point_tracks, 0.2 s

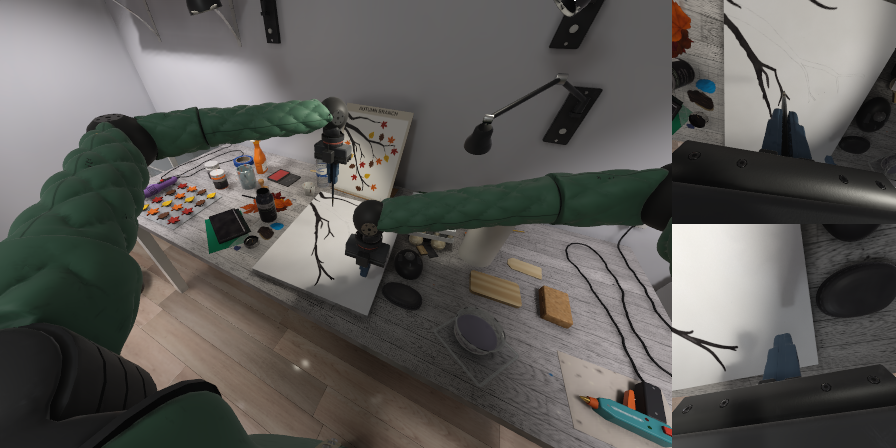R 84 142 697, 0 75 66, 91 27 -31, 0. L -11 -153 803, -1 77 63, 91 27 -31, 7. Base. Head 21 41. Camera 1408, 0 -75 -66
0: (366.9, 242.9, 0.618)
1: (360.1, 269.8, 0.700)
2: (366.5, 272.1, 0.694)
10: (331.9, 143.6, 0.727)
11: (335.4, 179.1, 0.799)
12: (328.2, 177.4, 0.808)
base: (0.000, 0.000, 0.000)
head: (0.363, 0.710)

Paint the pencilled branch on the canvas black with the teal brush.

0: (367.0, 242.9, 0.618)
1: (360.1, 269.8, 0.700)
2: (366.6, 272.1, 0.694)
10: (339.3, 141.6, 0.729)
11: (341.2, 176.9, 0.802)
12: (335.8, 175.7, 0.808)
